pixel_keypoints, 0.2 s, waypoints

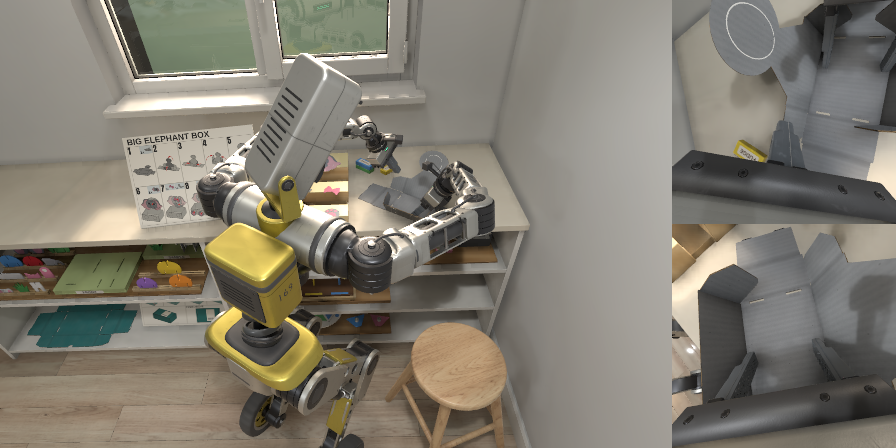R 280 -56 1391, -39 44 81, 57 -58 59, 76. L 211 -191 1451, 56 55 61, -50 82 -28, 0. Base. Camera 923, -5 -74 -67

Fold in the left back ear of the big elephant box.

R604448503576488502589464502 L547385520562421521565411522 B500500500
